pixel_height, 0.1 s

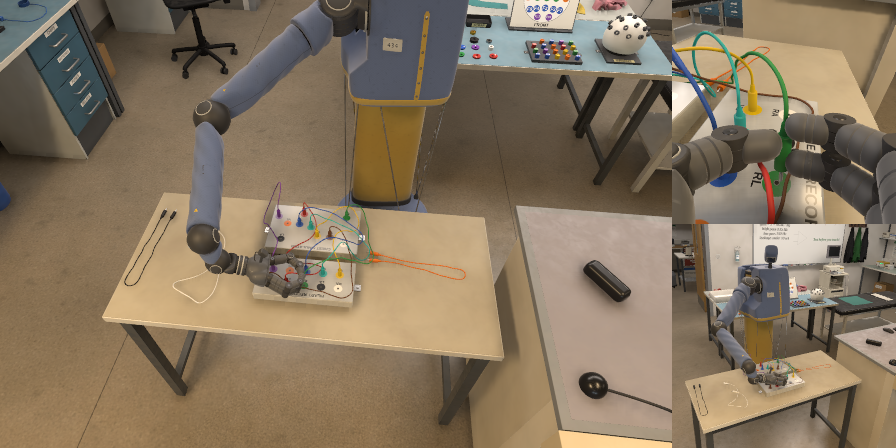R -102 1159 761, 96 29 -2, -1 -4 -100, 2, tips 0 -13 159, 15 10 160, -15 12 161. Base. Camera 1249, 0 77 64, 100 0 0

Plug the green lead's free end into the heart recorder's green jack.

R303276090500500500498t500519487i500486491m500483490 B500500500
